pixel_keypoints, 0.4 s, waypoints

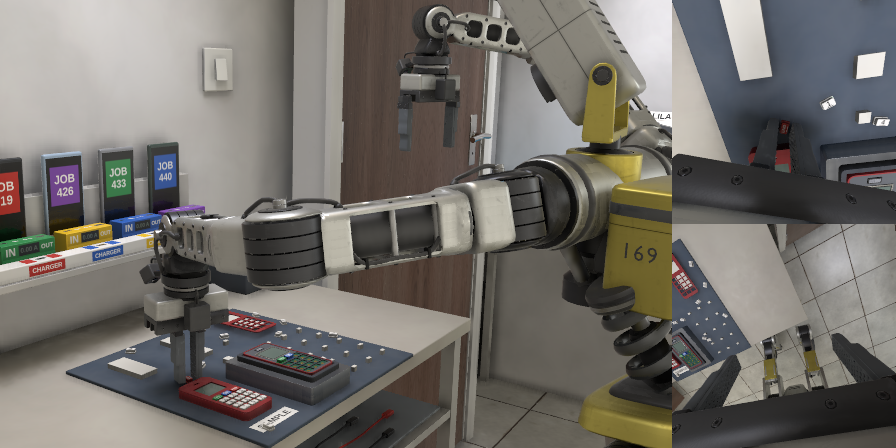R 166 -147 1374, -2 98 21, 73 -13 67, 110. L -216 216 1113, -2 98 21, 81 -11 57, 15. Base. Camera 466, 2 -98 -20

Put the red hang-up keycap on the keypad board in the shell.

L351601500360715497344721503
